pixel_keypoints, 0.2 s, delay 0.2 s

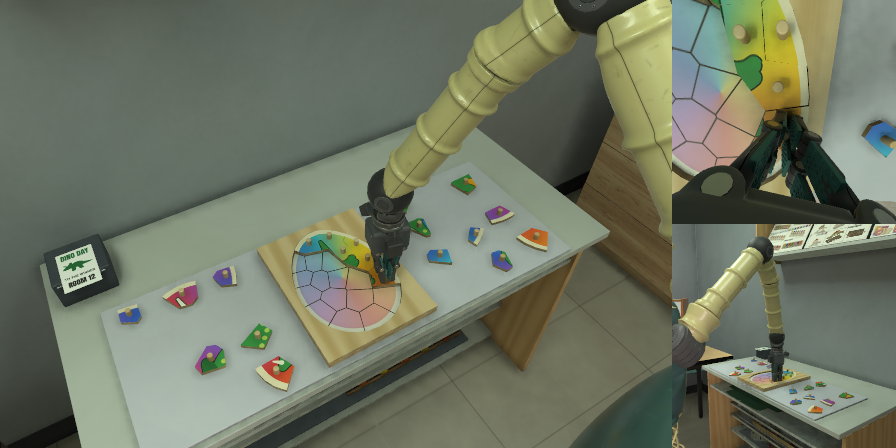R 105 98 1148, 2 69 72, 96 -21 18, 7. Camera 944, -2 -69 -72

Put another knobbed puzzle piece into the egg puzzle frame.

R550507497539567497555561498
